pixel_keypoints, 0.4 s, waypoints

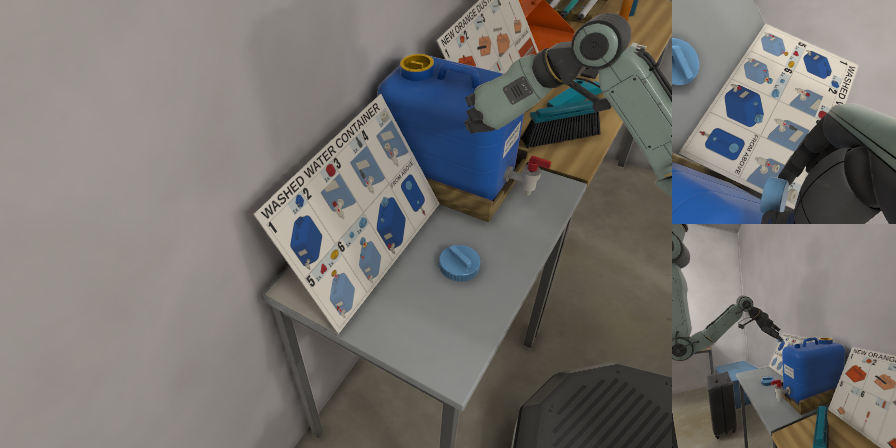R 283 -211 1053, -13 -7 99, -83 55 -7, 16, tips 19 33 148, 20 82 150, 8 54 75, -13 52 67. Camera 935, -10 -69 -71

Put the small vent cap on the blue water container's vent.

R704247543659271530653280525t502514497i502485496m500500500r500500500
